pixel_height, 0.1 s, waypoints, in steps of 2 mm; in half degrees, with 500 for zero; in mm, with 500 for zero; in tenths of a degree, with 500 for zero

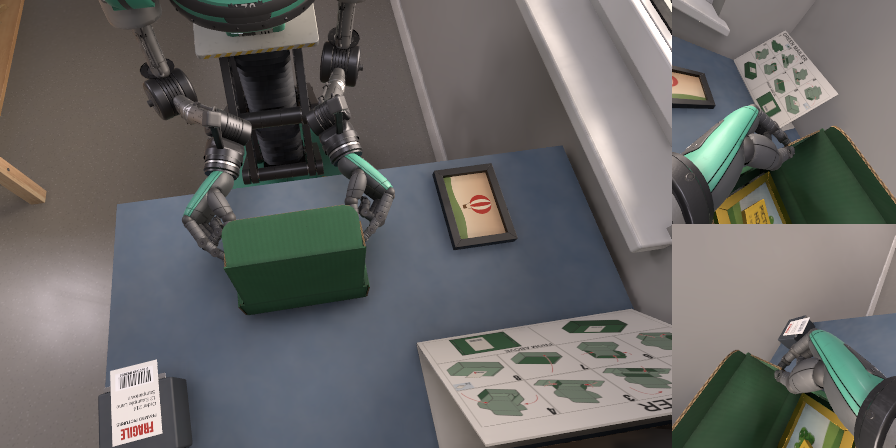R -175 635 228, 53 19 -83, -85 7 -52, 0, tips 16 41 124, 17 54 124, 7 44 64, -10 41 57, -22 41 51. L 42 638 262, -23 20 -95, -97 -9 22, 0, tips 17 -39 124, 17 -52 125, 6 -43 65, -9 -41 57, -21 -40 52. Base. Camera 1626, 0 92 40, 100 0 0

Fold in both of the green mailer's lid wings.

R234250494501507501501t502520491i503481491m500500500r500500500l500500500 L353234492502493499501t500480491i503521490m500499499r500500500l500499499 B500499500
